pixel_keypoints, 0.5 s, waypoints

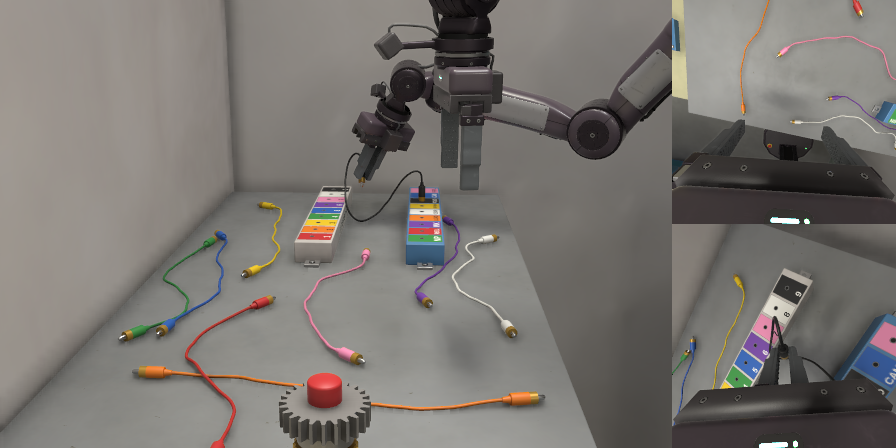R 57 -103 1568, -38 81 45, 84 10 54, 13. L 146 -66 927, 1 96 28, -4 -28 96, 110. Base. Camera 437, -1 -96 -28

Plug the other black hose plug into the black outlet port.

R529360537499413557507413553 L624263500611400500632434500
